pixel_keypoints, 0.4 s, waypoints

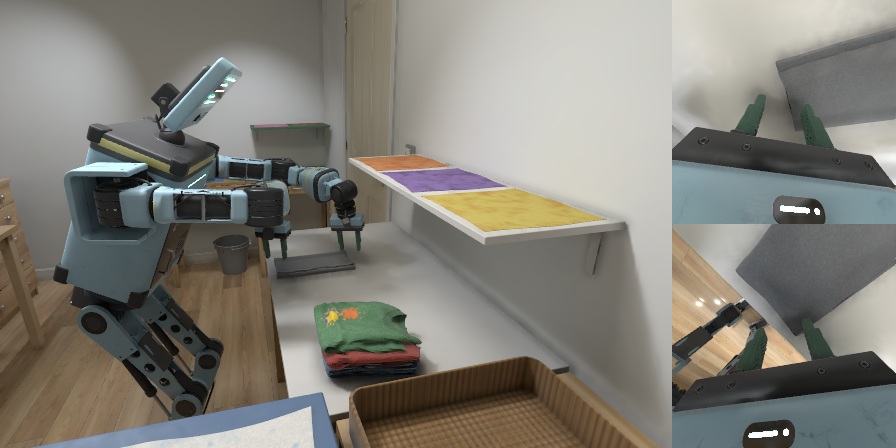R -205 106 1308, 6 92 38, 97 4 -25, 50. L 51 81 1367, 12 91 40, -96 1 27, 50. Base. Camera 598, -1 -95 -33

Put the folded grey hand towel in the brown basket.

R437498486436543497448549483 L506491484506532495519537481 B500500500
